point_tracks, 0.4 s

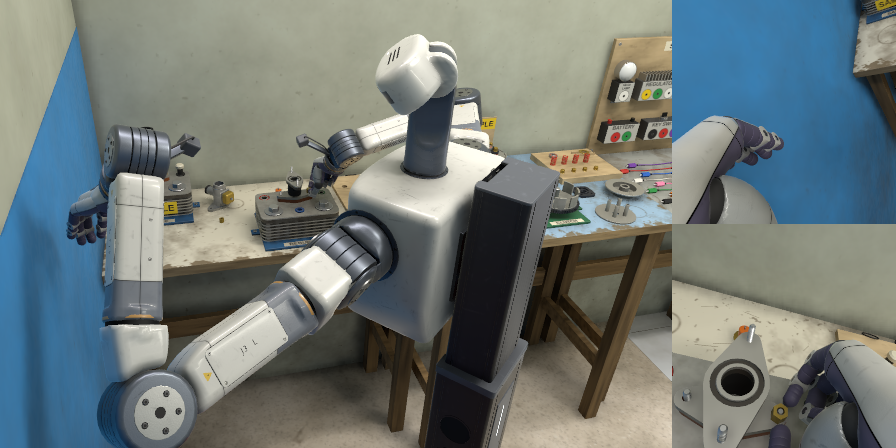R -68 -83 1644, -37 80 47, -5 -52 85, 7, tips 18 31 106, 18 64 108, 6 44 74, -10 40 66, -21 39 59. L -337 34 963, -3 85 52, 79 34 -51, 96, tips 15 12 123, 21 -106 124, 4 -106 125, -13 -107 122, -28 -104 102. Base. Camera 879, 3 -86 -52
0: (326.0, 153.3, 1.589)
1: (309.5, 194.3, 1.633)
2: (309.4, 189.4, 1.656)
3: (0.018, 0.031, 0.106)
4: (0.018, 0.064, 0.108)
5: (0.006, 0.044, 0.074)
6: (-0.010, 0.040, 0.066)
7: (-0.021, 0.039, 0.059)
10: (106.6, 176.4, 0.900)
11: (142.4, 259.0, 0.933)
12: (96.5, 232.1, 0.992)
13: (0.015, 0.012, 0.123)
14: (0.021, -0.106, 0.124)
15: (0.004, -0.106, 0.125)
16: (-0.013, -0.107, 0.122)
17: (-0.028, -0.104, 0.102)
base: (0.000, 0.000, 0.000)

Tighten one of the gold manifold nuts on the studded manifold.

0: (323.7, 152.4, 1.594)
1: (307.7, 193.7, 1.637)
2: (307.2, 188.8, 1.660)
4: (0.018, 0.063, 0.107)
7: (-0.021, 0.039, 0.060)
10: (105.2, 176.8, 0.901)
11: (141.1, 259.2, 0.934)
12: (95.4, 232.5, 0.993)
